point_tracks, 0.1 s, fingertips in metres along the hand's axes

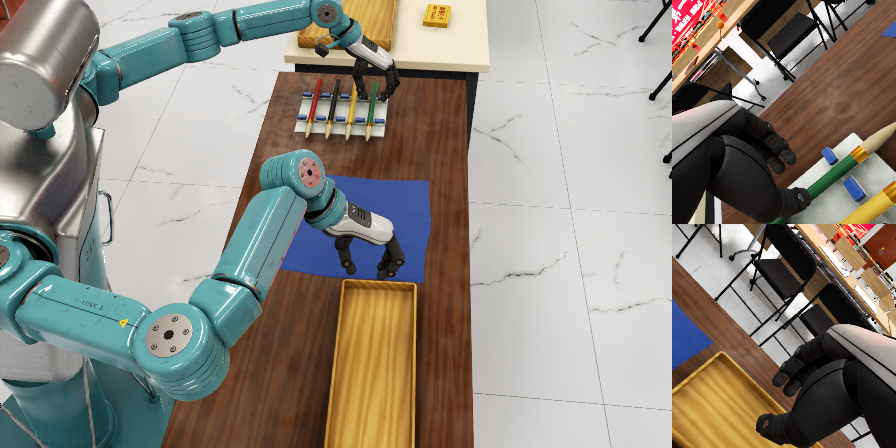R 48 67 1156, 1 73 69, 100 0 -2, 31, tips 15 23 124, 21 70 125, 4 70 125. L 85 -289 1656, 1 73 69, -99 -7 9, 27, tips 15 -26 124, 21 -68 125, 4 -68 125. Base. Camera 991, -2 -73 -69
0: (367.1, 208.9, 1.074)
1: (349.3, 266.0, 1.157)
2: (382.4, 266.1, 1.156)
3 thumb: (0.015, 0.023, 0.124)
4 index: (0.021, 0.070, 0.125)
5 middle: (0.004, 0.070, 0.125)
10: (374.5, 45.1, 1.573)
11: (362.6, 92.5, 1.658)
12: (383.8, 93.7, 1.653)
13 thumb: (0.015, -0.026, 0.124)
14 index: (0.021, -0.068, 0.125)
15 middle: (0.004, -0.068, 0.125)
base: (0.000, 0.000, 0.000)

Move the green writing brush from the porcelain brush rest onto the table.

0: (367.2, 208.9, 1.074)
1: (349.3, 266.0, 1.157)
2: (382.6, 266.1, 1.156)
3 thumb: (0.015, 0.023, 0.125)
4 index: (0.021, 0.070, 0.126)
5 middle: (0.004, 0.069, 0.125)
10: (374.9, 55.5, 1.592)
11: (362.9, 101.9, 1.676)
12: (384.1, 103.1, 1.672)
13 thumb: (0.015, -0.025, 0.124)
